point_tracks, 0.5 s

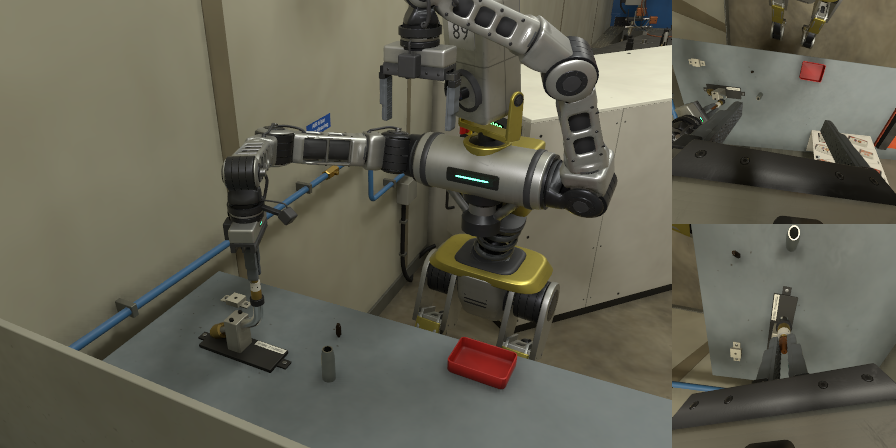R -161 93 1142, 4 89 46, -10 46 -88, 11. L 140 -182 998, 4 89 46, 82 24 -52, 110. Base. Camera 821, -4 -89 -46
0: (246.4, 215.9, 1.087)
1: (254.8, 266.4, 1.156)
2: (251.3, 274.8, 1.129)
10: (418.7, 44.7, 0.943)
11: (451.8, 122.2, 0.964)
12: (383.9, 111.5, 1.032)
base: (0.000, 0.000, 0.000)

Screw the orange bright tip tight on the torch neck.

0: (246.4, 215.8, 1.088)
1: (257.9, 269.1, 1.147)
2: (248.1, 271.6, 1.140)
10: (418.6, 44.6, 0.943)
11: (451.6, 122.0, 0.965)
12: (383.8, 111.3, 1.032)
